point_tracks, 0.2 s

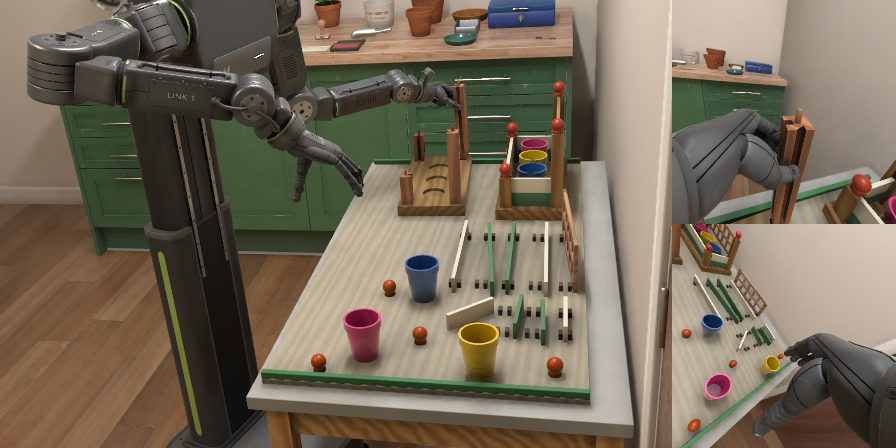R -16 -53 1379, 10 90 43, 98 -16 10, 81, tips 13 -10 103, 18 89 104, 3 90 105, -11 90 102, -24 88 86. L 334 -328 2277, 84 52 15, -19 55 -81, 19, tips 11 -23 104, 17 -55 106, 3 -54 107, -8 -34 55, -18 -33 50. Base. Camera 910, -10 -90 -43
0: (317.3, 121.7, 1.327)
1: (295.3, 195.6, 1.374)
2: (355.4, 186.1, 1.383)
3: (0.013, -0.010, 0.103)
4: (0.018, 0.089, 0.104)
5: (0.003, 0.090, 0.105)
6: (-0.011, 0.090, 0.102)
7: (-0.024, 0.088, 0.086)
10: (421.3, 78.3, 2.259)
11: (457.2, 105.4, 2.261)
12: (458.3, 99.2, 2.293)
13: (0.011, -0.023, 0.104)
14: (0.017, -0.055, 0.106)
15: (0.003, -0.054, 0.107)
16: (-0.008, -0.034, 0.055)
17: (-0.018, -0.033, 0.050)
base: (0.000, 0.000, 0.000)

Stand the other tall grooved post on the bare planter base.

0: (317.6, 121.6, 1.328)
1: (295.5, 195.4, 1.374)
2: (355.6, 186.0, 1.384)
10: (421.4, 78.9, 2.260)
11: (457.4, 106.0, 2.261)
12: (458.5, 99.6, 2.295)
13: (0.011, -0.022, 0.104)
14: (0.016, -0.056, 0.106)
15: (0.003, -0.056, 0.107)
